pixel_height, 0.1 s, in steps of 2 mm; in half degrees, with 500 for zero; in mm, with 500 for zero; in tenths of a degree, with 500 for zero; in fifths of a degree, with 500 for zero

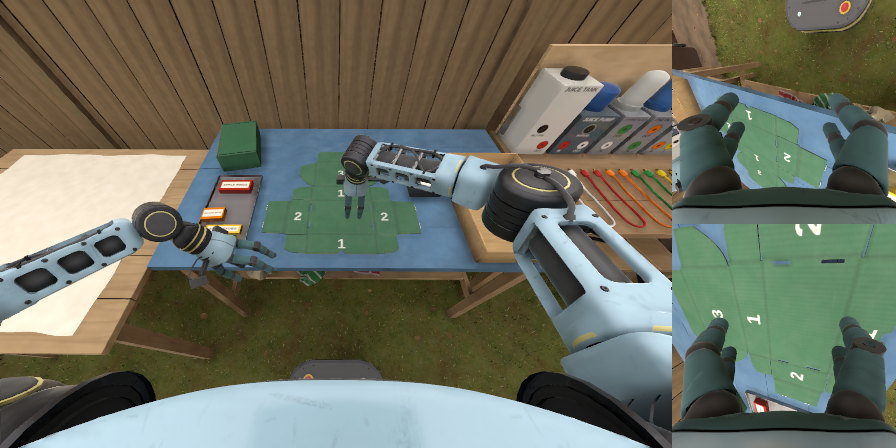R 55 524 485, 0 94 34, 0 34 -94, 112, tips 19 -66 131, 19 66 131, -19 66 131, -19 -66 131. L -205 513 237, 53 84 -1, -84 53 1, 93, tips 19 54 131, 19 -55 131, -19 -55 131, -19 55 131. Base. Head 0 54. Camera 1444, 0 81 58, 100 0 0

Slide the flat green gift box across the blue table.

R353205432501500500500t500500500i500500500m500500500r500500500 L256275447501500484481t500489500i500511500m500511500r500489500 B500500500 E500500
